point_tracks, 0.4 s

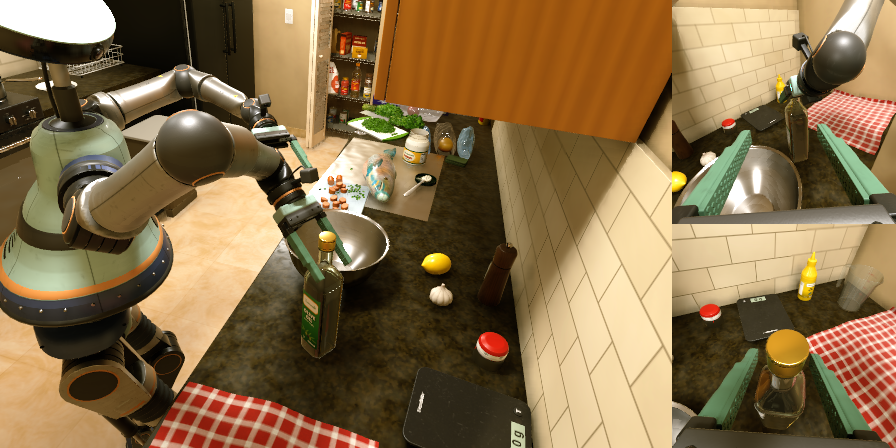R -8 78 750, 54 83 -12, -69 36 -62, 61. L -102 -119 903, 45 71 -55, -87 21 -44, 79. Camera 715, 8 -83 -56
0: (296.2, 211.2, 0.764)
1: (345.9, 256.6, 0.775)
2: (314.7, 275.5, 0.724)
10: (268.9, 136.8, 0.969)
11: (267.4, 172.5, 0.882)
12: (308.7, 165.6, 0.925)

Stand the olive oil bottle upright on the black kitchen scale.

0: (295.8, 211.8, 0.765)
1: (346.0, 256.6, 0.776)
2: (315.3, 275.8, 0.724)
10: (269.0, 135.8, 0.971)
11: (267.3, 171.4, 0.884)
12: (308.6, 164.6, 0.927)
